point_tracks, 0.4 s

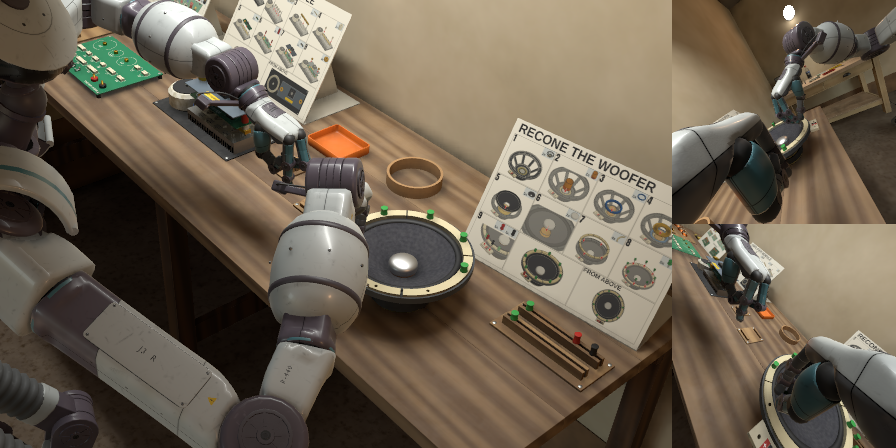R 19 28 1632, 0 76 65, 36 -61 71, 1, tips 22 50 152, 33 68 154, 8 76 154. L -94 -86 1772, 17 92 35, -78 -9 62, 0, tips 29 -54 100, 26 -60 154, 8 -55 93. Base. Camera 1172, 3 -80 -60
0: (346.3, 187.0, 1.554)
1: (343.4, 241.6, 1.625)
2: (347.4, 234.6, 1.640)
3: (0.022, 0.050, 0.152)
4: (0.033, 0.068, 0.154)
5: (0.008, 0.076, 0.154)
10: (276.3, 122.7, 1.729)
11: (284.2, 179.9, 1.778)
12: (291.7, 180.5, 1.765)
13: (0.029, -0.054, 0.100)
14: (0.026, -0.060, 0.154)
15: (0.008, -0.055, 0.093)
base: (0.000, 0.000, 0.000)

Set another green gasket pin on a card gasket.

0: (345.6, 192.4, 1.562)
1: (342.3, 246.2, 1.633)
2: (346.1, 239.5, 1.647)
3: (0.021, 0.053, 0.151)
4: (0.033, 0.069, 0.154)
5: (0.009, 0.073, 0.153)
10: (276.4, 122.8, 1.729)
11: (284.3, 180.0, 1.778)
12: (291.8, 180.6, 1.765)
13: (0.030, -0.055, 0.100)
14: (0.026, -0.059, 0.154)
15: (0.008, -0.054, 0.093)
